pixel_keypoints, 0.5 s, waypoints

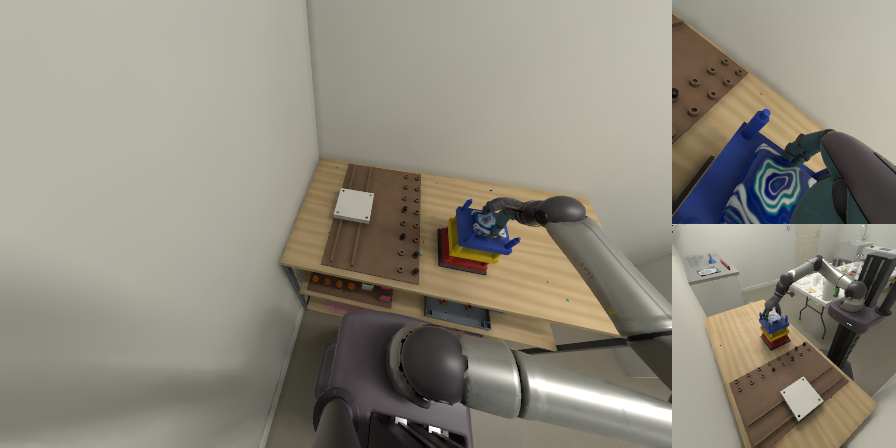R 491 -4 717, 0 55 84, 23 -81 53, 83, tips 15 -2 124, 24 95 125, 6 95 125, -10 41 60, -22 40 54. Base. Camera 800, 0 -55 -83

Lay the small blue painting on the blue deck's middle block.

R675462505652515510649482499t500507501i500496501m500497500r500501499l501500499 B500500500
